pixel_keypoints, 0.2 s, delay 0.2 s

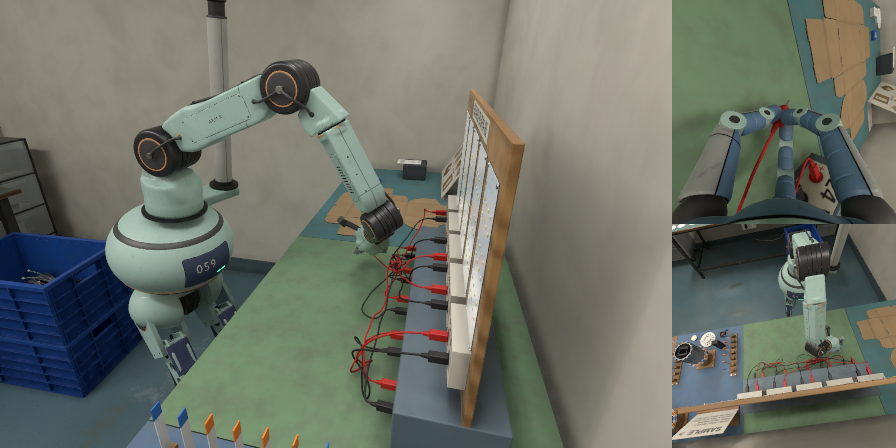R 91 64 1098, -5 29 96, 83 -53 20, 4, tips 0 -11 146, 3 2 142, -11 10 146. Base. Camera 556, -1 -92 -40

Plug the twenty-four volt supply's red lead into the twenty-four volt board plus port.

R523498474526516478531512473t500513493i492495494m517487489
